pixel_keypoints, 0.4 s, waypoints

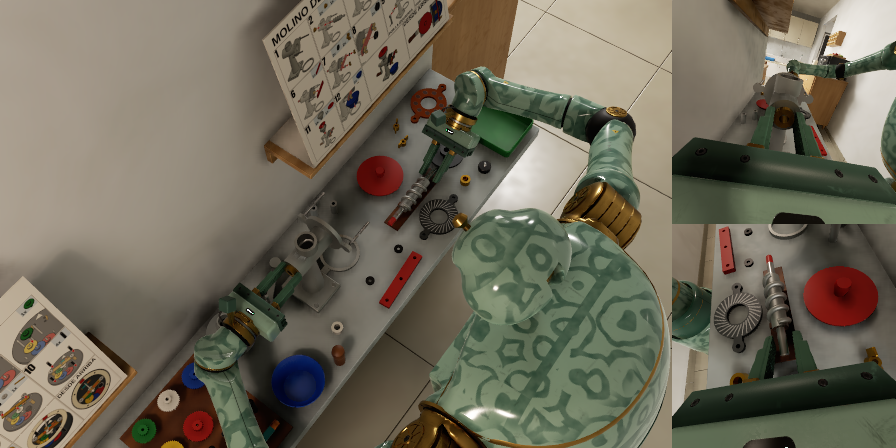R 209 -112 1741, -40 83 38, -79 -53 31, 25. L -90 95 1508, 61 -71 34, 79 52 -34, 27. Base. Camera 2315, -7 -47 -88

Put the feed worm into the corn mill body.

R618352500597427502590420498 L412643500456576503449567497
